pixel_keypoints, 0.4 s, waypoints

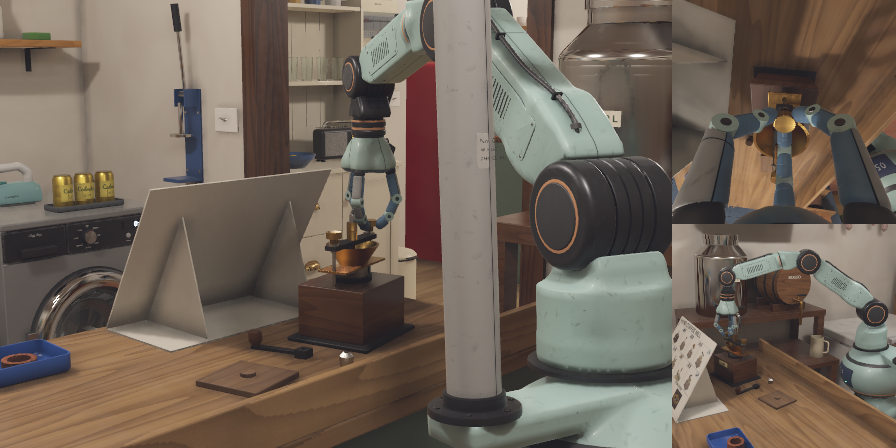R 57 -5 1626, 1 98 17, 56 14 -82, 19, tips 0 -17 145, 16 10 146, -14 9 146. Base. Camera 457, -1 -99 -17

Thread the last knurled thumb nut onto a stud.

R531393500521492499542496502t500498500i502501500m498501500 B500500500
